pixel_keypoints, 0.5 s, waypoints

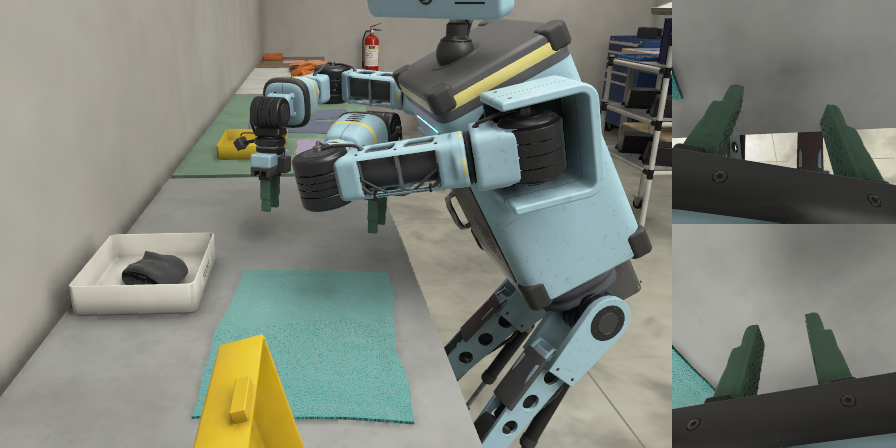R -151 -46 1433, -3 96 26, 30 -24 92, 36. L 90 -2 1372, -2 96 27, 29 -25 92, 65. Base. Camera 1330, -1 -94 -34

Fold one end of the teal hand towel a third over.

R434392501429473501439465501 L542417500544490500535505500 B490526630
